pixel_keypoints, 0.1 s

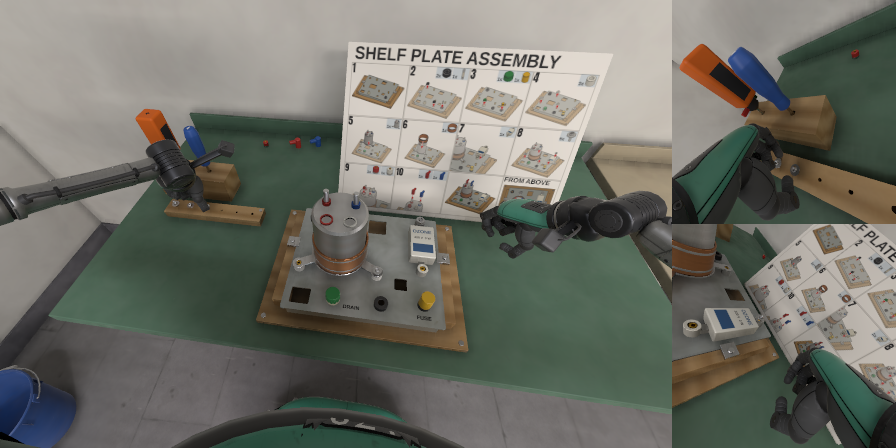R 328 38 583, 1 62 78, -40 -71 57, 10, tips 18 29 107, 17 65 108, 6 44 74, -10 40 66, -22 39 59. L -331 -55 694, 1 62 79, 60 63 -49, 16, tips 17 -25 106, 17 -69 107, 6 -43 74, -10 -40 66, -22 -39 60. Base. Head 8 48. Camera 558, -1 -62 -78

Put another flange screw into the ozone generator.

R688467500664537497651516503t500500500i500499500m500500500r500500500l501501499 L344410505369475501362459506t500500500i500500500m500500500r500500500l500500500 B500500500
